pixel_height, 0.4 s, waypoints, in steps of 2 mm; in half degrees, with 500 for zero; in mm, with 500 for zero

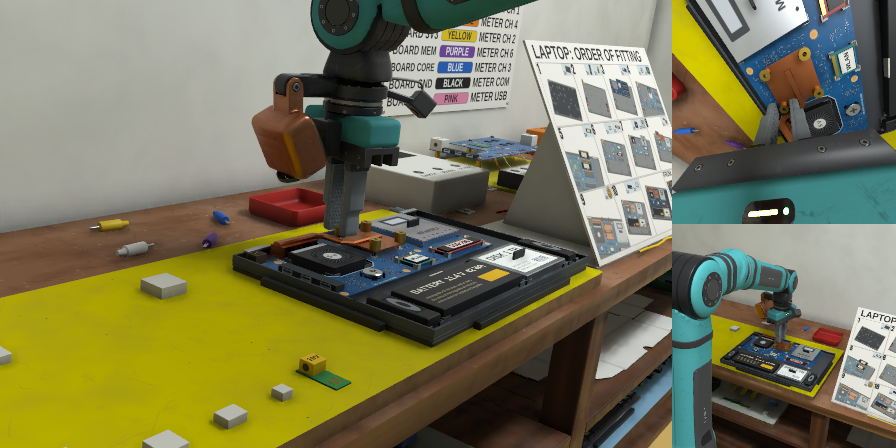R 28 229 846, 0 100 0, 61 0 -79, 17. Camera 1086, 3 27 96, 100 -10 0

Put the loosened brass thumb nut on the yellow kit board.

R341221428500616500499
